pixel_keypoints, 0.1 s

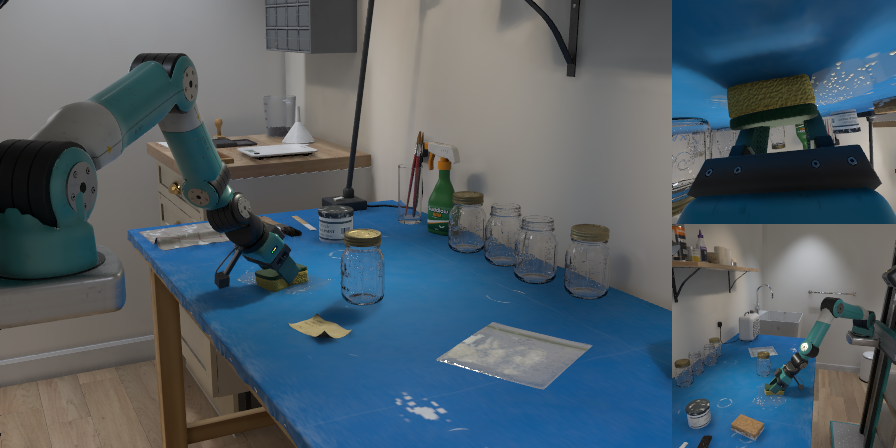R -107 94 1599, 50 62 61, -67 -17 72, 42. Camera 512, -1 -97 -25

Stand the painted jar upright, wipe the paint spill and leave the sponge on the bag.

R407515504449573505432565502
